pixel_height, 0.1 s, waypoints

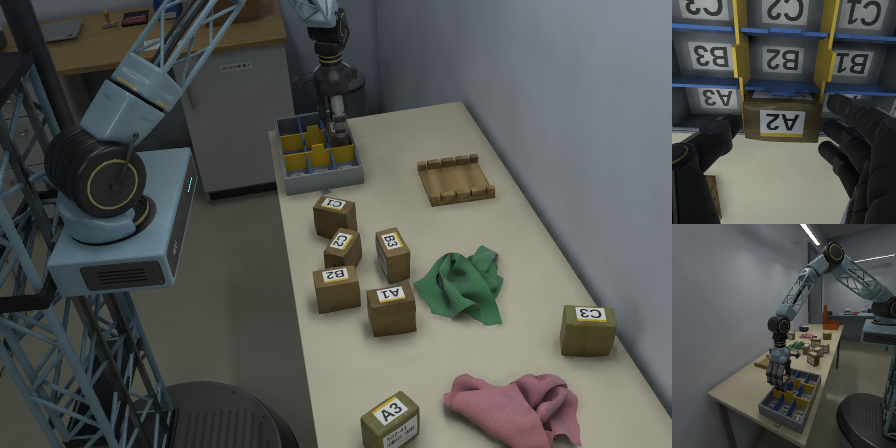R -80 916 1630, 0 100 3, -15 -3 99, 92, tips 0 -61 176, 30 54 178, 0 55 178, -30 54 178. Camera 1019, -5 61 79, 100 9 0

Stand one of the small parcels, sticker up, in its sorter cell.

R335116116499499500511t500494500i500508500m500507500r500508500
